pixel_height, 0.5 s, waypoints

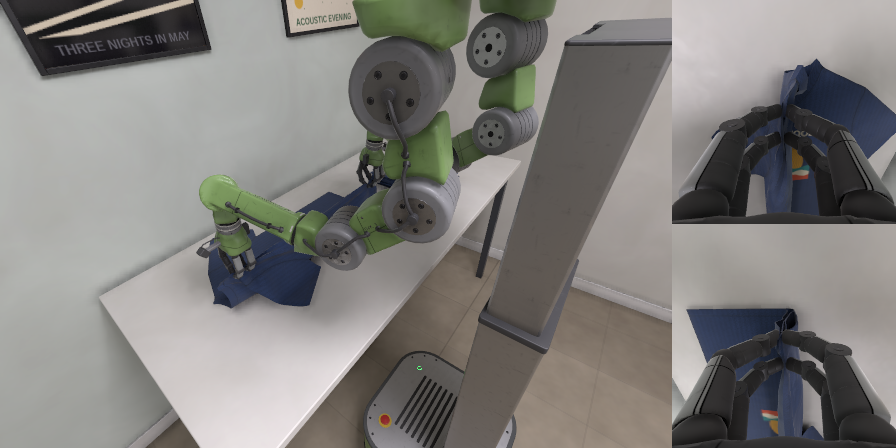R 86 559 1077, -11 99 9, 74 14 -65, 0, tips 18 -8 144, 18 4 142, -18 8 143, -18 -8 144. L -309 559 625, -11 99 10, -74 -15 65, 0, tips 19 7 147, 18 -8 148, -18 -8 147, -18 7 147. Base. Camera 694, -5 57 82, 100 8 0

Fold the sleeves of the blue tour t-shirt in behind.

R356164194505500507500t500528482i500464473m500460471r500540470 L221243194506500507500t500463473i500549458m500549459r500453459 B500500500
